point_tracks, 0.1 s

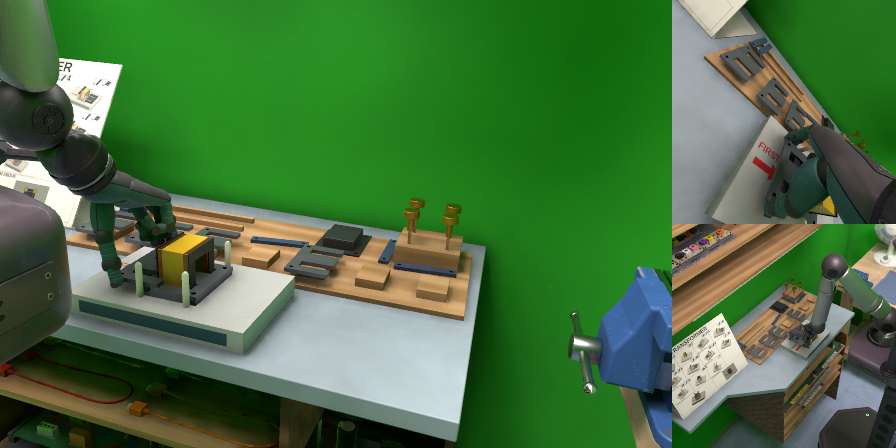R -259 51 719, 13 95 27, 32 -30 90, 92, tips 12 -1 124, 22 108 123, 4 106 125, -10 40 66, -21 39 59. Base. Camera 361, 6 -94 -34
0: (115.7, 172.1, 0.687)
1: (107.9, 278.4, 0.669)
2: (163.5, 247.2, 0.770)
3: (0.012, -0.001, 0.124)
4: (0.022, 0.108, 0.123)
5: (0.004, 0.106, 0.125)
6: (-0.010, 0.040, 0.066)
7: (-0.021, 0.039, 0.059)
base: (0.000, 0.000, 0.000)

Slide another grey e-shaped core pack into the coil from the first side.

0: (120.2, 172.5, 0.686)
1: (117.2, 276.6, 0.674)
2: (164.8, 249.8, 0.761)
3: (0.012, 0.018, 0.125)
4: (0.022, 0.101, 0.126)
5: (0.004, 0.095, 0.126)
7: (-0.021, 0.039, 0.060)
